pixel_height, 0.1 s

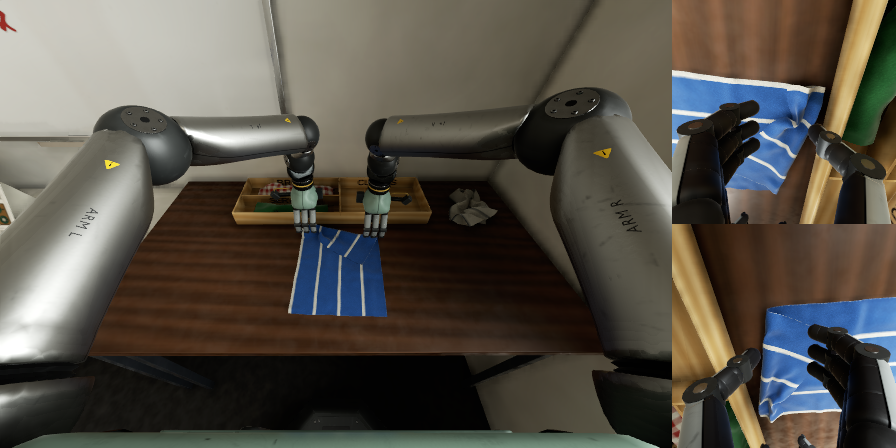R 115 520 494, 0 100 0, -3 0 -100, 50, tips 0 -35 145, 23 33 146, 0 33 147, -23 32 146. L -92 522 516, 1 100 0, 0 0 100, 52, tips 0 35 145, 23 -34 147, 0 -34 146, -23 -34 146. Base. Head 0 46. Camera 616, 0 72 69, 100 0 0

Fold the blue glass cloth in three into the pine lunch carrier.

R371227099499500500506t500496500i500504500m500503500r500504500 L306223098500501500505t500503500i500498500m500498500r500498500 B500500500
